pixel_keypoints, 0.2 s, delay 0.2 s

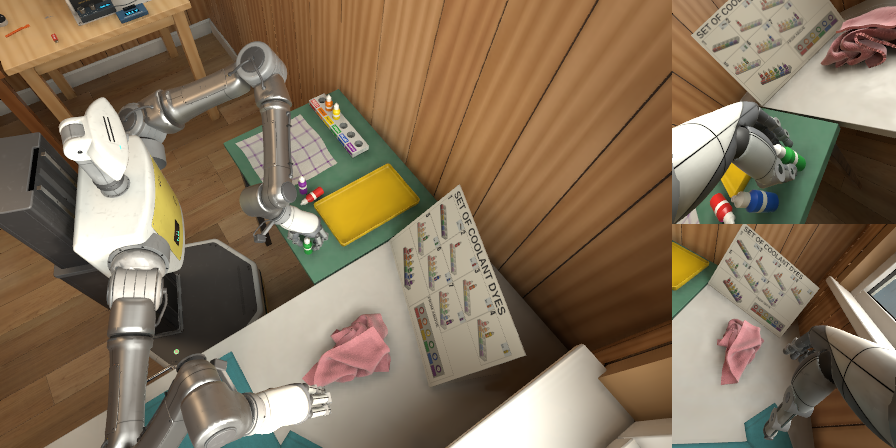R -87 357 853, 0 47 88, 98 -19 10, 104, tips 9 -10 133, 25 112 135, 7 113 135, -11 113 131. L -81 56 1223, 0 47 88, -100 -4 2, 26, tips 15 -29 134, 26 -70 136, 6 -73 135, -11 -44 71. Base. Camera 1154, 0 -47 -88

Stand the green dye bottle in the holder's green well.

R450755500425776500486755500 L468498502464527502477528502t500500500i499504499m500508500r500500500
